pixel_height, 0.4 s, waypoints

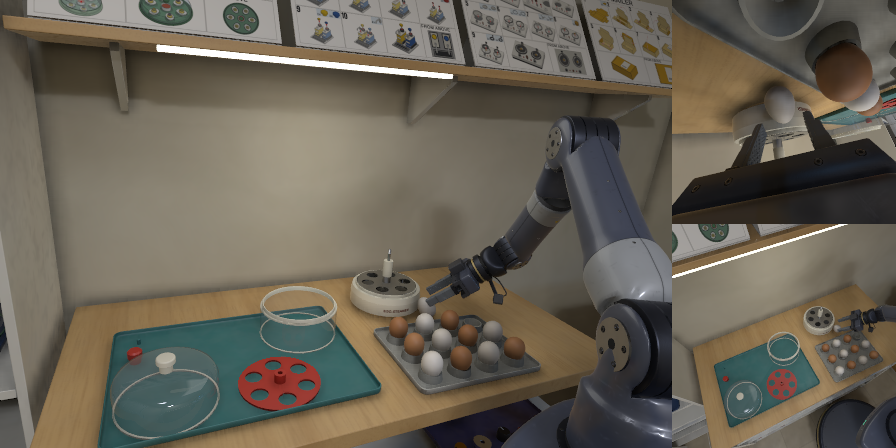R 278 477 994, -73 65 19, -22 3 -97, 55. Base. Camera 540, 2 29 96, 100 -7 0

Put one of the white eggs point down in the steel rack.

R429306028499501501500 B500500500
